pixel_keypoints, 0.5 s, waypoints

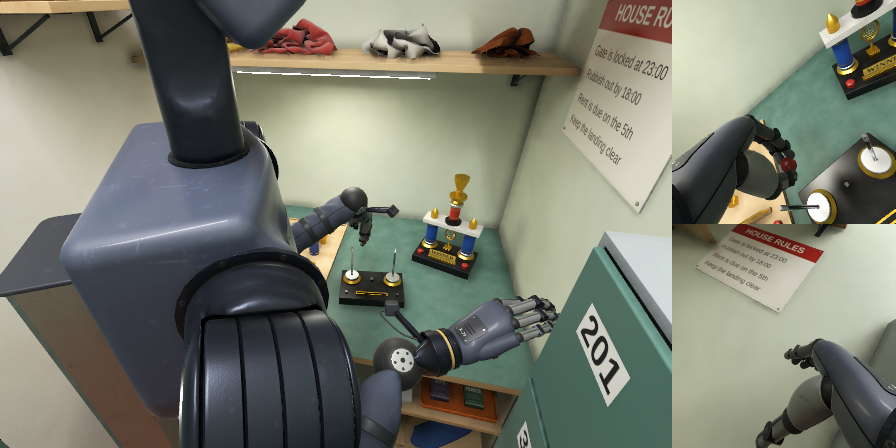R 299 175 570, 82 32 48, 51 -79 -35, 96, tips 15 -12 123, 21 106 124, 4 106 125, -13 107 122, -28 104 102. L 86 48 1076, 0 83 56, -25 54 -80, 12, tips 15 -33 124, 24 -59 125, 6 -61 125, -10 -43 56, -22 -41 51. Base. Camera 1602, -1 -83 -55

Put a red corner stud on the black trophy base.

R633635500t500500500i500500500m500500500r500500500l500500500 L558497422553551432556545423t502486496i499507498m500507497r500500500l500500500 B500500500
